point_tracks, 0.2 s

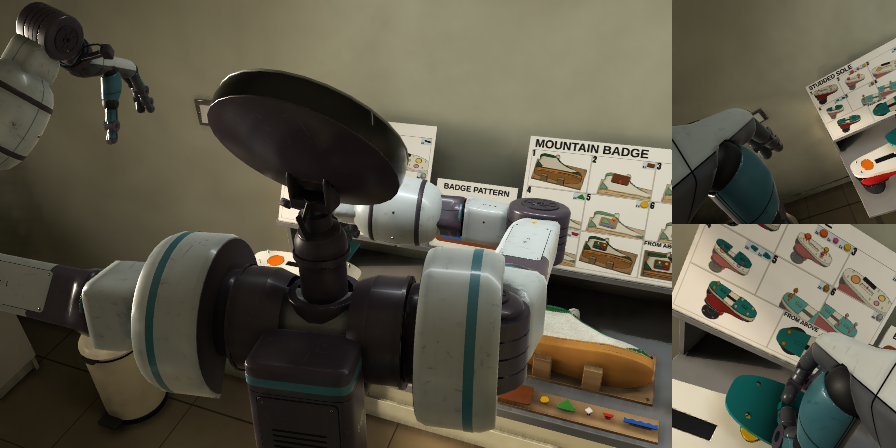R 17 61 1642, 3 80 60, 50 -53 68, 0, tips 24 44 133, 27 69 136, 9 56 79. L -421 -213 1353, 10 83 56, -24 56 -79, 119, tips 21 14 152, 30 -130 154, 6 -130 154. Base. Camera 1216, -10 -82 -56
0: (340.5, 208.1, 1.569)
1: (339.8, 249.8, 1.635)
2: (343.8, 245.3, 1.648)
3: (0.024, 0.044, 0.133)
4: (0.027, 0.069, 0.136)
5: (0.009, 0.056, 0.079)
10: (111.5, 62.0, 1.287)
11: (111.1, 134.1, 1.298)
12: (144.4, 104.3, 1.408)
13: (0.021, 0.014, 0.152)
14: (0.030, -0.130, 0.154)
15: (0.006, -0.130, 0.154)
base: (0.000, 0.000, 0.000)

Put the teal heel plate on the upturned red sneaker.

0: (313.4, 206.4, 1.584)
1: (314.7, 247.8, 1.649)
2: (318.8, 243.3, 1.663)
3: (0.025, 0.053, 0.128)
4: (0.029, 0.059, 0.130)
10: (111.2, 62.1, 1.287)
11: (111.0, 134.2, 1.298)
12: (144.3, 104.2, 1.408)
